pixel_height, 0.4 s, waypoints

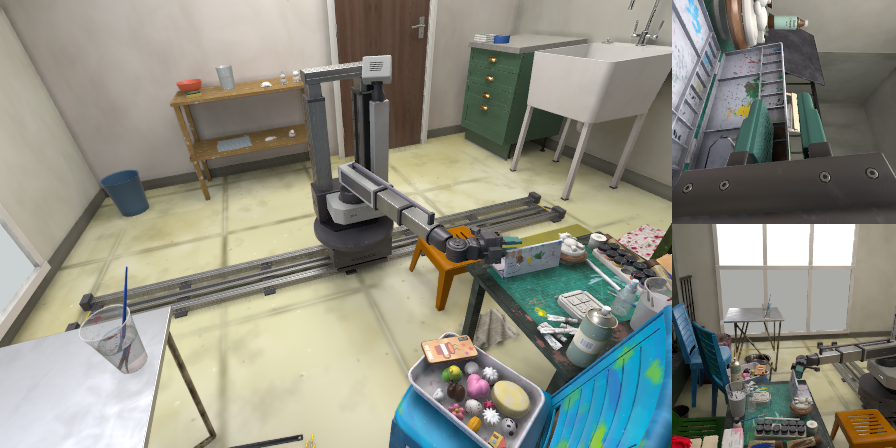R 525 695 834, 100 -6 -5, -4 -97 22, 26. Base. Camera 797, -4 56 83, 100 8 0

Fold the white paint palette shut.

R514244104508498498514 B500500500
